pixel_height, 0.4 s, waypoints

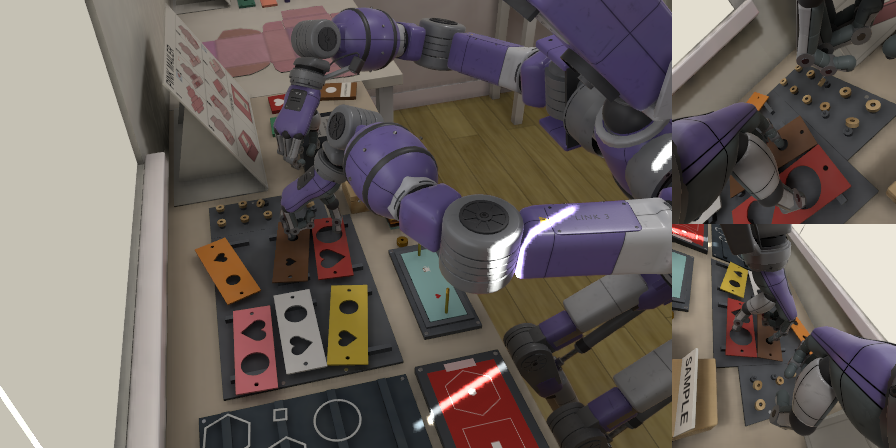R -99 635 962, 0 100 0, -45 0 -89, 9, tips 17 30 106, 18 64 107, 7 44 74, -10 40 66. L -86 689 830, 11 99 0, 99 -11 1, 43, tips 15 -7 125, 15 -86 126, 6 -44 74, -10 -40 66. Base. Camera 717, -4 63 77, 100 7 0

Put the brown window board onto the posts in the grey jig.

R304161082t500500500i500500500m500500500r501500500 L307231023500500500499t500500500i500500500m500500500r500500501 B500500500
